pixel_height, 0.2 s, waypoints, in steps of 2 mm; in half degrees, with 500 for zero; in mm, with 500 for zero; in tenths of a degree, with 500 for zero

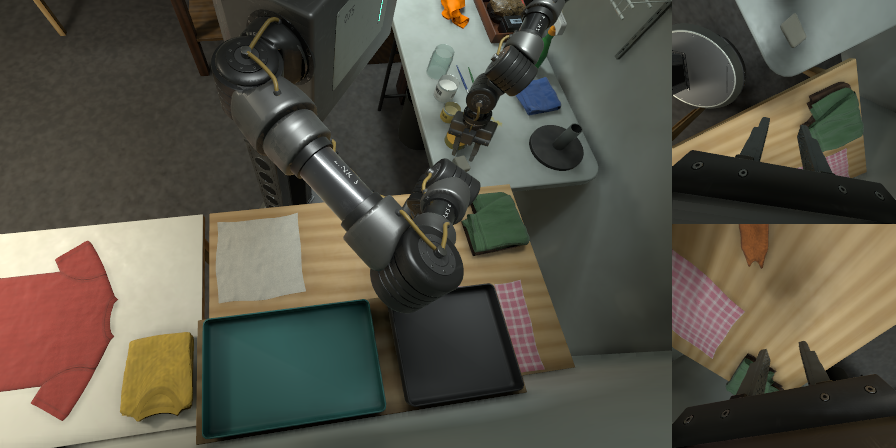R 265 850 331, 19 98 -2, -84 17 51, 41. L 413 850 582, 11 98 -16, 85 -18 -49, 40. Base. Camera 1831, 4 92 38, 100 -5 0

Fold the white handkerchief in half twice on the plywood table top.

R420233491500500500500 L463153491500500500500 B484500499
